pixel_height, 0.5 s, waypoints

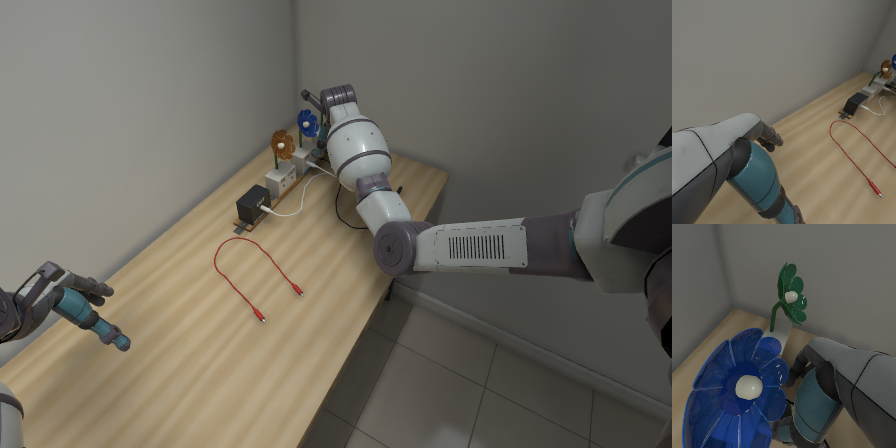R -12 739 1011, -37 92 -11, 51 30 81, 13, tips 24 34 133, 26 81 135, 8 54 92. L -371 616 353, 45 88 13, 61 -20 -77, 119, tips 22 14 152, 30 -130 154, 6 -130 154. Base. Camera 795, 3 72 69, 100 -4 0

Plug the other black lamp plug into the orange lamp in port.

R357156100510560492499t500501500i500499500m500500501 L109315180
